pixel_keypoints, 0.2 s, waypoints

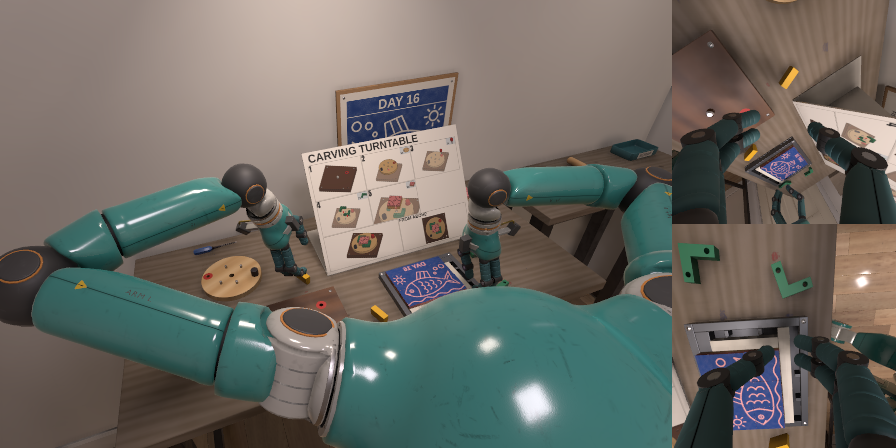R 303 119 813, 12 78 61, 33 55 -77, 21, tips 0 -19 145, 12 19 147, -12 19 147. L -76 64 794, 31 54 78, 14 -84 52, 52, tips 0 35 146, 12 -34 146, -12 -35 147. Base. Camera 1471, -4 -80 -59

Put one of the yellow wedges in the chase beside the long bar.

R644514496631567500644588493t500499500i500500500m500499500 L439498501467523499460564503i500500500m500500500
